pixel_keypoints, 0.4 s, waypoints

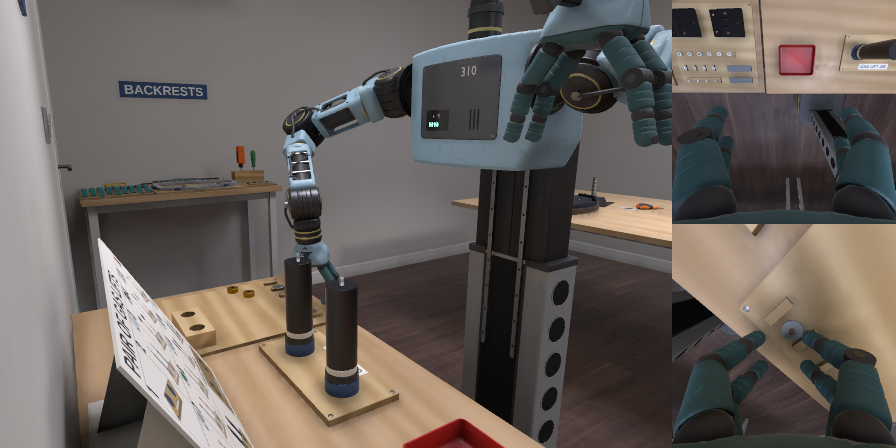R -49 166 1033, 8 96 26, -98 3 19, 37, tips 19 -26 131, 19 26 131, -19 26 131, -19 -26 131. L 242 -92 438, 1 98 21, -51 -18 84, 112, tips 19 66 131, 19 -66 131, -19 -66 131, -19 66 131. Base. Camera 416, 0 -98 -21

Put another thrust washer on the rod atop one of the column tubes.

R472535514486608518459611495t500500500i500500500m500500500r500500500 L758162500 B500500500
